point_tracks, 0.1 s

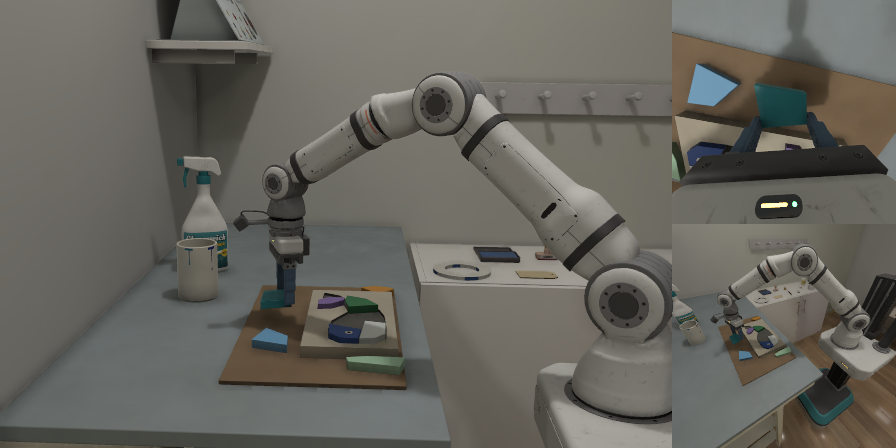R -100 136 1412, -1 98 22, -26 -22 94, 63. Base. Camera 509, 1 -98 -22
0: (284.6, 232.6, 1.385)
1: (288.9, 298.1, 1.372)
2: (280.8, 285.1, 1.451)
base: (0.000, 0.000, 0.000)

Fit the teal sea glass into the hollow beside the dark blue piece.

0: (302.5, 229.4, 1.367)
1: (313.0, 294.6, 1.361)
2: (291.7, 283.8, 1.425)
